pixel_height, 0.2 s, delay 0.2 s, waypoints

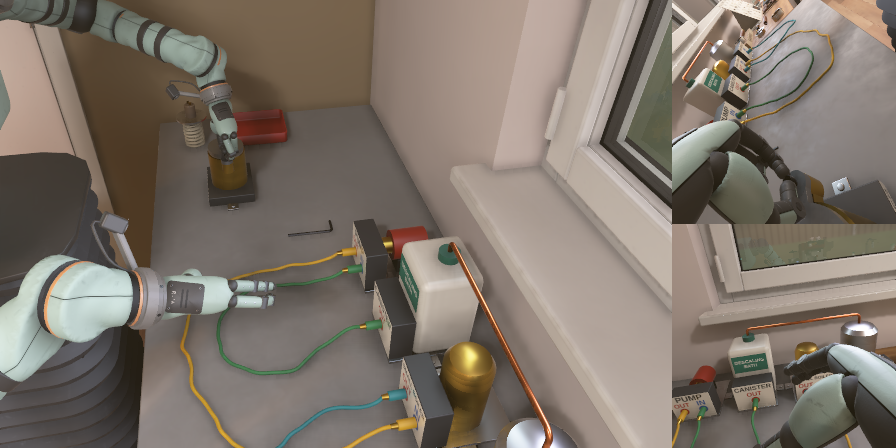R -126 506 502, 21 61 76, 97 -2 -25, 81, tips 13 -10 103, 18 89 104, 3 90 105. L -222 636 1002, -1 100 1, -53 -1 85, 0, tips 14 -31 89, 15 -48 92, 5 -38 52. Base. Camera 751, 1 63 78, 100 -1 0

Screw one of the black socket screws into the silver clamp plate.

R231282245500500500500 L226157114499603500501t502488493i503514491m500500500 B500500500
